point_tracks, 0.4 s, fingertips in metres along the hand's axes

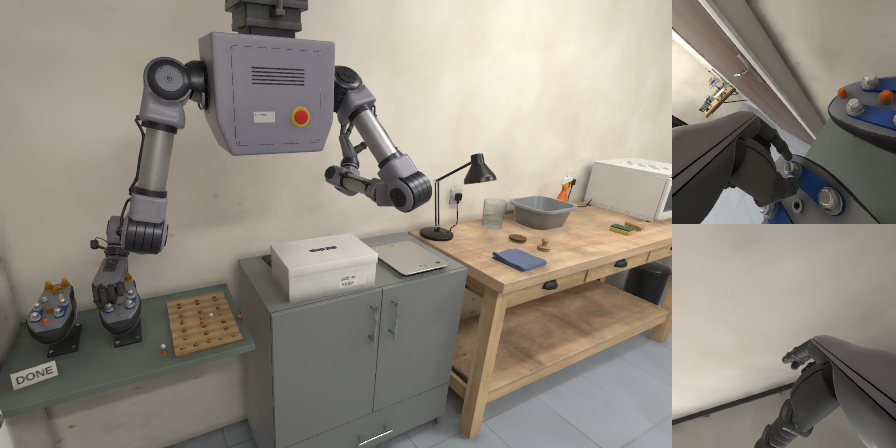R 99 -338 1372, 66 -74 10, -72 -59 37, 96, tips 15 -12 123, 26 105 124, 5 106 125, -16 106 122, -40 102 103. L -660 233 1121, -3 94 34, -4 -35 94, 12, tips 15 -27 124, 22 -65 126, 5 -44 74, -11 -40 66, -27 -38 60. Base. Camera 813, 3 -94 -34
0: (340.4, 152.4, 1.360)
1: (375.0, 136.3, 1.351)
2: (350.8, 119.9, 1.393)
3 thumb: (0.015, -0.012, 0.123)
4 index: (0.026, 0.105, 0.124)
5 middle: (0.005, 0.106, 0.125)
6 ring: (-0.016, 0.106, 0.122)
7 little: (-0.040, 0.102, 0.103)
10: (100.9, 265.8, 1.080)
11: (111.0, 300.0, 1.136)
12: (105.5, 305.9, 1.107)
13 thumb: (0.015, -0.027, 0.124)
14 index: (0.022, -0.065, 0.126)
15 middle: (0.005, -0.044, 0.074)
16 ring: (-0.011, -0.040, 0.066)
17 little: (-0.027, -0.038, 0.060)
base: (0.000, 0.000, 0.000)

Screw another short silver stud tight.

10: (100.9, 265.9, 1.080)
11: (110.4, 300.9, 1.132)
12: (106.3, 305.2, 1.110)
13 thumb: (0.015, -0.032, 0.124)
14 index: (0.021, -0.058, 0.126)
15 middle: (0.005, -0.044, 0.073)
16 ring: (-0.012, -0.041, 0.066)
